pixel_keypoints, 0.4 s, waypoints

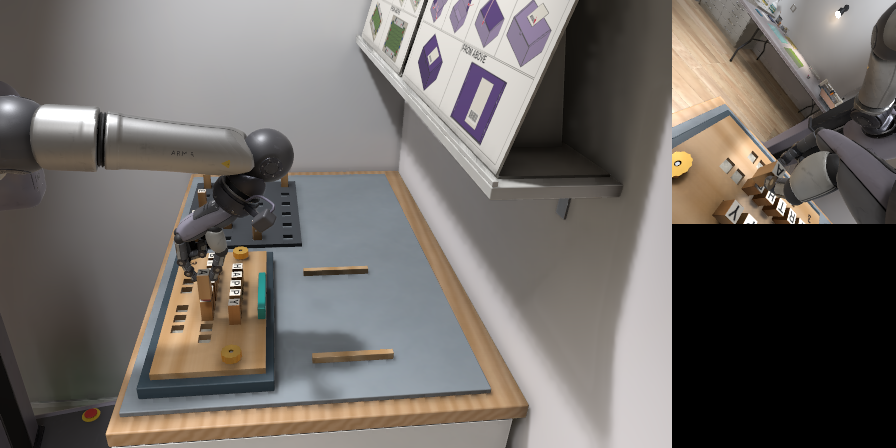R -191 72 762, -3 88 47, -100 1 -9, 6, tips 12 26 104, 13 50 105, 5 38 53, -8 36 47. Base. Camera 552, 3 -88 -47

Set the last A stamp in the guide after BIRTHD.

R359492505374601504360602504t501514496i502486495m500500500r500500500 B500500500
